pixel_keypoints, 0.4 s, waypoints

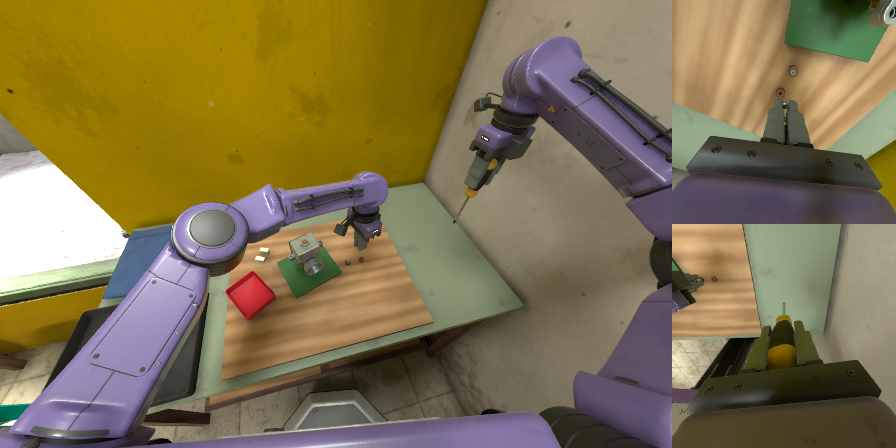R 327 -102 514, 0 68 74, 93 -27 25, 30. L 74 60 675, -1 68 74, -53 -62 57, 8. Base. Camera 639, 0 -67 -74

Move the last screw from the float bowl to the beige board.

R670355500637434507644431493 L531503549526537539529543548
